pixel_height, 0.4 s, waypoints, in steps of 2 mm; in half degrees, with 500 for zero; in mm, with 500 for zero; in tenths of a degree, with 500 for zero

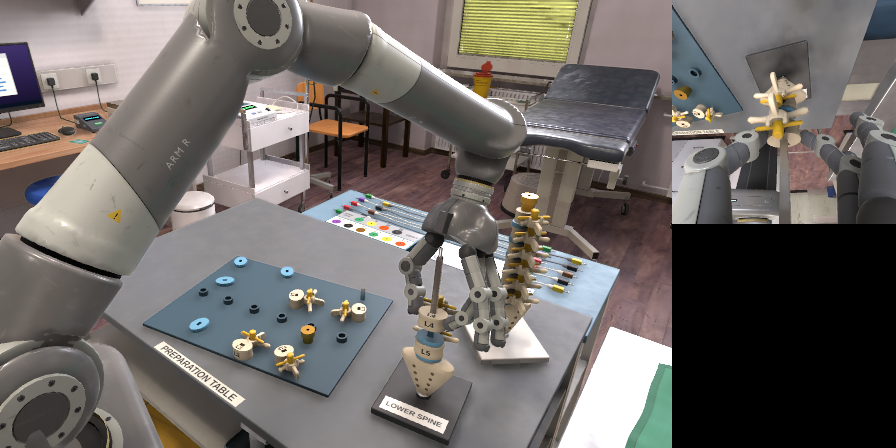R 158 438 607, -26 91 -31, 72 -4 -70, 40, tips 0 -33 176, 30 94 176, 0 30 178, -30 95 176. Base. Camera 1405, 0 43 90, 100 -1 0

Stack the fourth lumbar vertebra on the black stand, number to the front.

R433320473501497499485t500511497i500500500m500483496r500500500 B500500500
